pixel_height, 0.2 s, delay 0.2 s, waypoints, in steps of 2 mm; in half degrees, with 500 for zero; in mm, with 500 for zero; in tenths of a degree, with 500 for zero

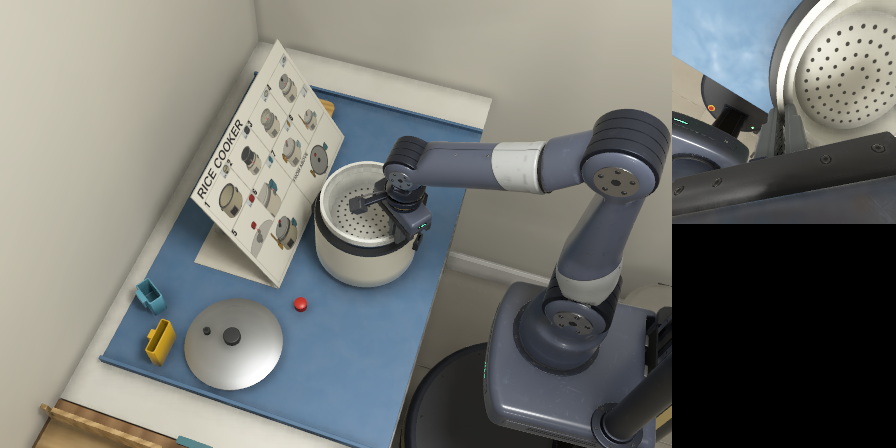R 116 1150 703, -1 100 2, -57 -2 82, 6. Base. Camera 2199, 0 85 53, 100 0 0

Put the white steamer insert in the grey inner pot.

R396233525499500499514 B500500500
